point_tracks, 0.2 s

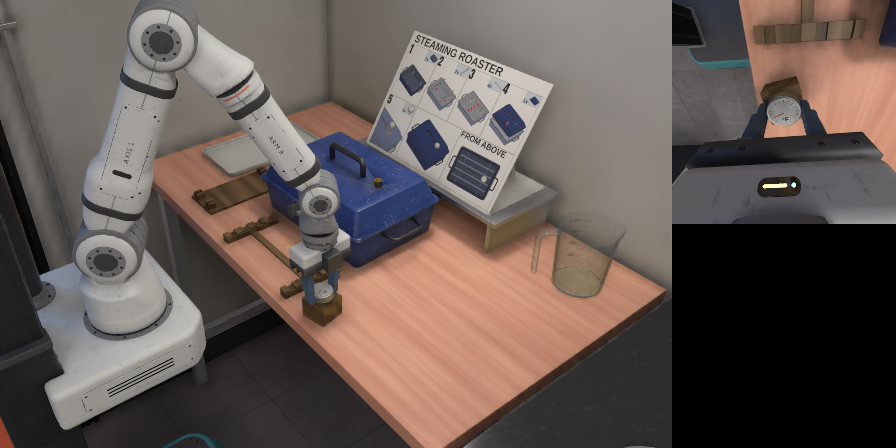R -28 130 1314, 1 82 57, 78 -37 51, 46. Base. Camera 1781, -2 -82 -57
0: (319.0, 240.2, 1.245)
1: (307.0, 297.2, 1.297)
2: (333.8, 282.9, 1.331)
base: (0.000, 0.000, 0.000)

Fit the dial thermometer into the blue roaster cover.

0: (319.0, 240.2, 1.245)
1: (309.1, 296.0, 1.300)
2: (331.9, 283.9, 1.328)
